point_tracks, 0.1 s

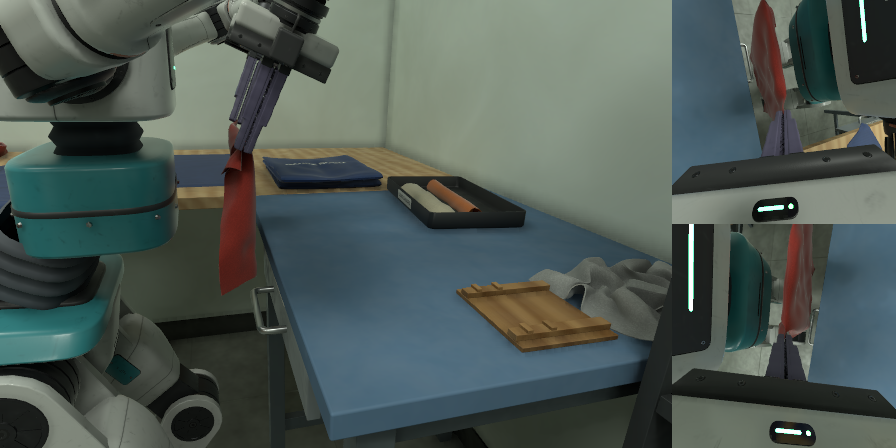R -126 -115 614, -43 82 38, 89 31 35, 2. L -181 -199 815, -33 94 0, -89 -31 -35, 3. Base. Camera 1087, 3 -95 -31
0: (277.6, 57.4, 0.568)
1: (237.1, 137.2, 0.611)
2: (252.1, 143.0, 0.618)
10: (258.5, 54.0, 0.815)
11: (231.1, 112.9, 0.811)
12: (243.0, 117.7, 0.819)
base: (0.000, 0.000, 0.000)

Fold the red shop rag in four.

0: (277.7, 57.5, 0.569)
1: (236.5, 137.0, 0.611)
2: (253.2, 143.4, 0.619)
10: (258.3, 54.2, 0.815)
11: (230.2, 112.8, 0.811)
12: (243.7, 118.3, 0.820)
